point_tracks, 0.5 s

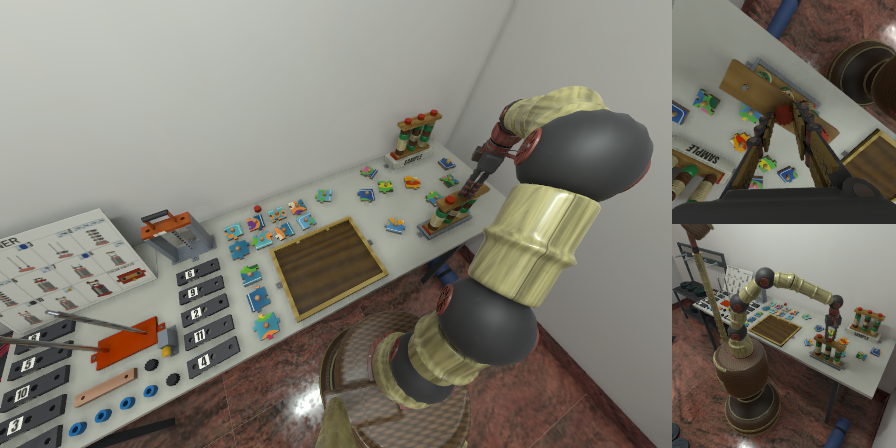R 476 -127 812, 0 55 84, -43 76 -49, 30. Base. Head -9 56. Camera 824, 0 -56 -83
0: (484.6, 162.5, 0.712)
1: (467.2, 183.5, 0.824)
2: (465.3, 192.8, 0.800)
base: (0.000, 0.000, 0.000)
head: (-0.159, 0.977)

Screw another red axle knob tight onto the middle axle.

0: (484.9, 162.8, 0.711)
1: (471.5, 188.2, 0.812)
2: (460.5, 188.2, 0.812)
